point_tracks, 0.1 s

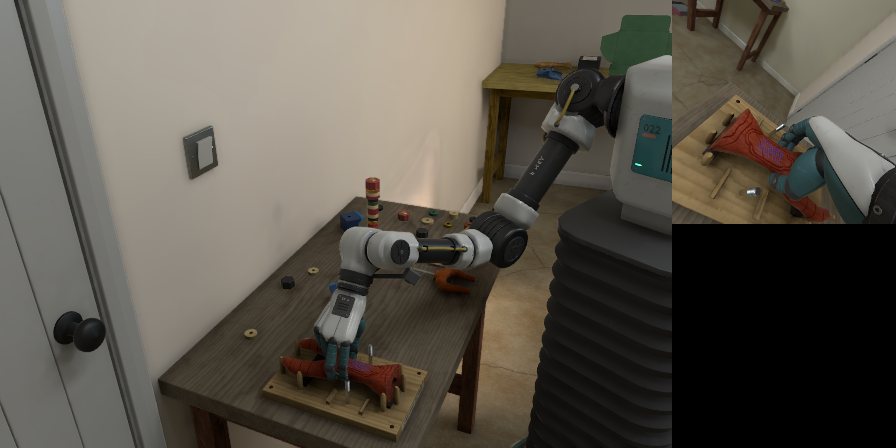R 19 261 1044, -1 90 44, -43 39 -81, 38, tips 15 20 124, 23 71 125, 7 74 125, -10 43 56, -22 42 51. Base. Camera 755, -4 -90 -44
0: (346.1, 310.9, 0.991)
1: (351.6, 355.9, 1.067)
2: (338.4, 374.7, 1.020)
3: (0.015, 0.020, 0.124)
4: (0.023, 0.071, 0.125)
5: (0.007, 0.074, 0.125)
6: (-0.010, 0.043, 0.056)
7: (-0.022, 0.042, 0.051)
base: (0.000, 0.000, 0.000)

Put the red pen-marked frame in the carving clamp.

0: (346.3, 312.5, 0.993)
1: (350.2, 359.6, 1.063)
2: (340.3, 373.7, 1.028)
3: (0.019, 0.062, 0.107)
4: (0.021, 0.047, 0.117)
5: (0.006, 0.053, 0.117)
